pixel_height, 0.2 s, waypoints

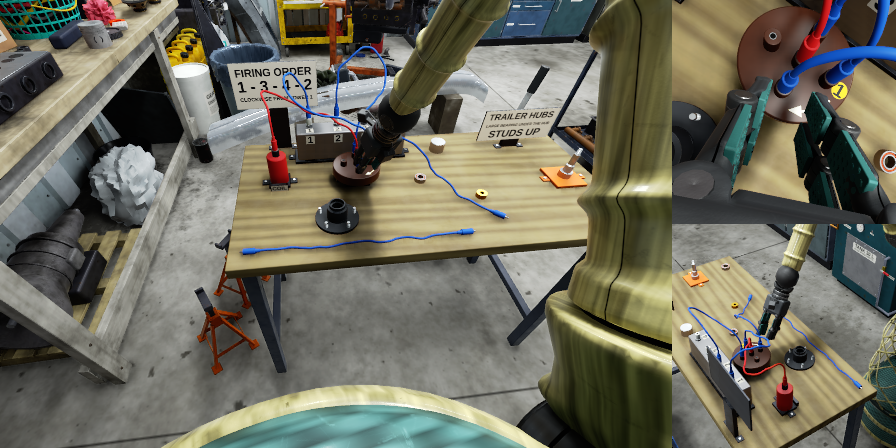R 85 499 724, -19 85 48, 91 -2 40, 33. Base. Camera 619, 0 72 69, 100 0 0

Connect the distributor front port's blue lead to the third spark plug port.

R379158140487496492504 B500500500
